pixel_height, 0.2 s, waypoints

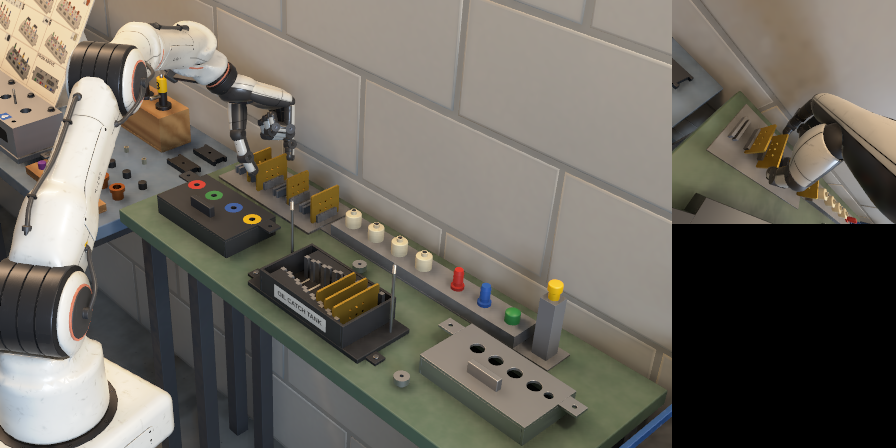R -108 993 1770, 23 94 -25, 74 0 68, 47, tips 21 20 177, 21 113 178, 9 63 91, -14 58 80, -31 59 73. Base. Camera 1059, 1 54 84, 100 -2 0

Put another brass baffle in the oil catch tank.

R270153077500500500486t501520498i502480498m500502498r500502499l500501499 B500500500
